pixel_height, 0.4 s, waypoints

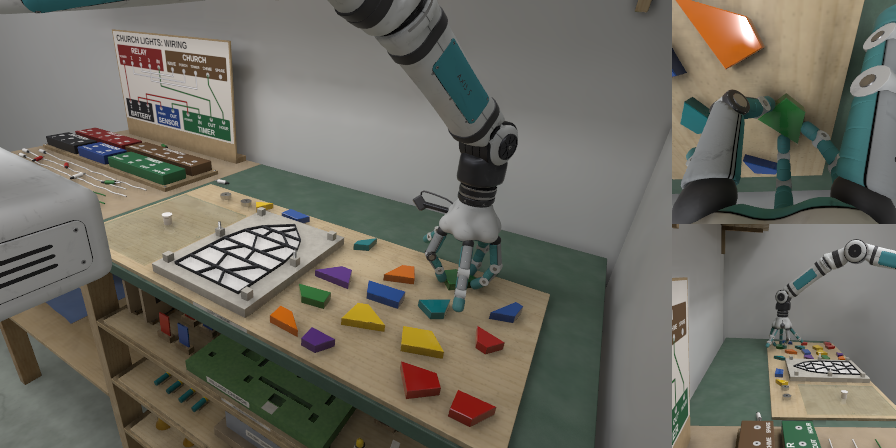R 249 409 644, 0 100 0, 100 0 2, 45, tips 0 -31 147, 113 -37 129, 18 25 147, -18 24 147, -113 -37 129. Base. Camera 438, 2 44 90, 100 -5 0

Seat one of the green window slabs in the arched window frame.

R458275027500500500499t500501499i495502504m500499498r500501499l505502504 B500500500
